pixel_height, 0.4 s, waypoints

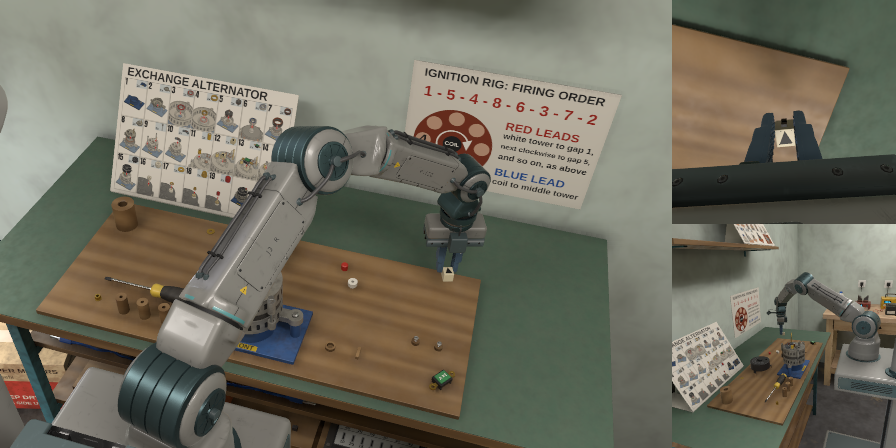R 268 996 998, 0 100 1, 100 0 5, 19. Base. Camera 1087, 3 67 74, 100 -4 0

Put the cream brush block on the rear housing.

R377250164499514501489 B500500500
